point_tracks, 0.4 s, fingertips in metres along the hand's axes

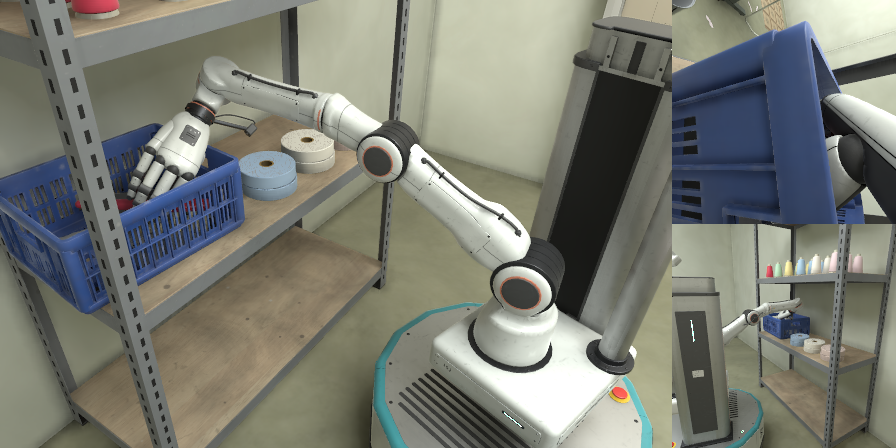R -376 -47 1155, -56 72 41, 4 52 -86, 80, tips 21 16 176, 30 117 178, 6 117 178, -18 118 173, -39 121 155. Camera 1294, 2 -83 -56
0: (186.1, 158.6, 1.106)
1: (166.4, 190.4, 1.198)
2: (155.3, 212.7, 1.112)
3 thumb: (0.021, 0.016, 0.176)
4 index: (0.030, 0.117, 0.178)
5 middle: (0.006, 0.117, 0.178)
6 ring: (-0.018, 0.118, 0.173)
7 little: (-0.039, 0.121, 0.155)

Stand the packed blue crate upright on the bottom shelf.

0: (186.7, 154.2, 1.100)
1: (165.4, 185.6, 1.191)
2: (154.3, 207.8, 1.106)
4 index: (0.030, 0.116, 0.178)
